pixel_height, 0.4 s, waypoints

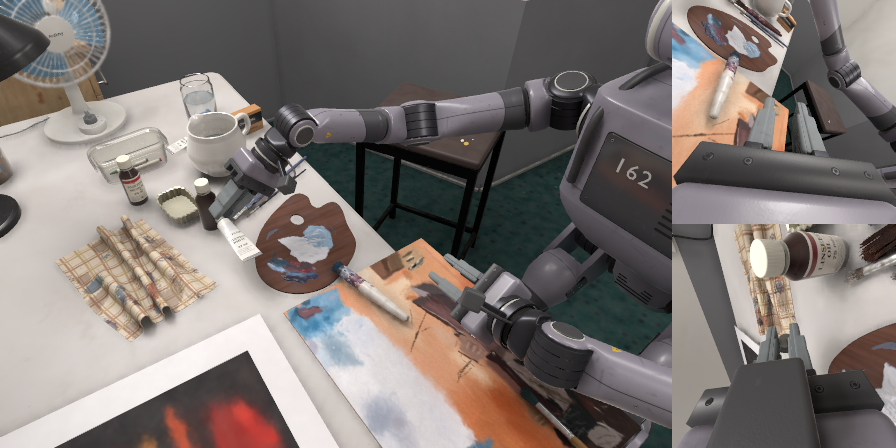R -219 568 640, -68 64 -36, 47 75 46, 15. L 162 548 472, -44 27 86, 66 -55 51, 25. Camera 663, -1 69 73, 100 2 0

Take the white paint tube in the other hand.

R246192168500457526485 L440283109515485488500
